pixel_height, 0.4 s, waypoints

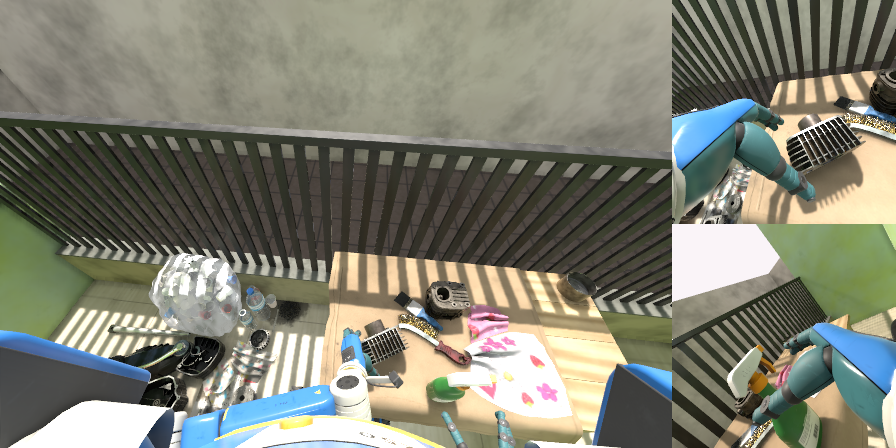R 303 706 32, 1 9 100, 100 -8 0, 96, tips 15 -12 123, 21 106 124, 4 106 125. L 79 742 170, 42 90 9, 39 -9 -92, 96, tips 15 12 123, 21 -106 124, 4 -106 125. Base. Camera 885, 0 77 64, 100 0 0

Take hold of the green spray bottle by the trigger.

R476415180500505500500t500500500i500500500m500500500 L365353143500500500500 B500500500
